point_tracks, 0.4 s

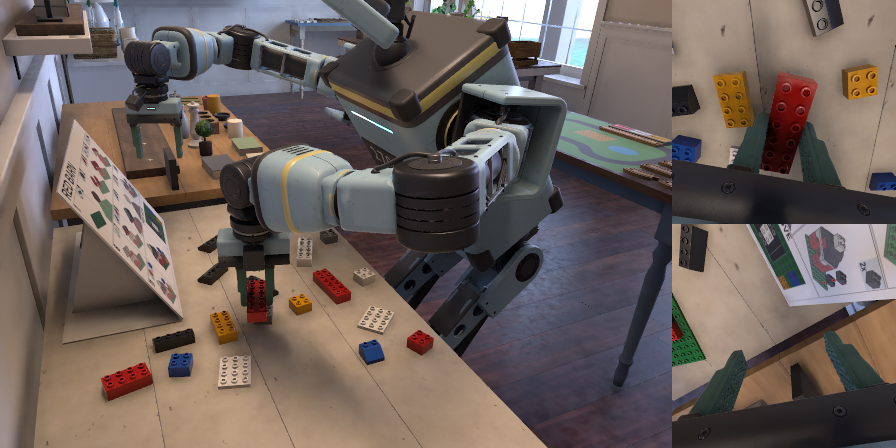R -405 -164 1185, -3 90 44, -99 2 -10, 77. L -133 123 868, -2 90 44, 99 -4 13, 30. Base. Camera 561, 3 -90 -44
0: (152.0, 98.9, 1.133)
1: (180.5, 151.3, 1.191)
2: (136.8, 151.6, 1.180)
10: (252.5, 232.4, 0.815)
11: (271.0, 295.1, 0.871)
12: (240.7, 296.7, 0.865)
base: (0.000, 0.000, 0.000)

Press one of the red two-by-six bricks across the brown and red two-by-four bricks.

0: (152.1, 98.2, 1.132)
1: (180.5, 150.7, 1.190)
2: (136.8, 150.9, 1.179)
10: (217.3, 212.8, 0.848)
11: (227.9, 274.8, 0.903)
12: (216.3, 275.3, 0.900)
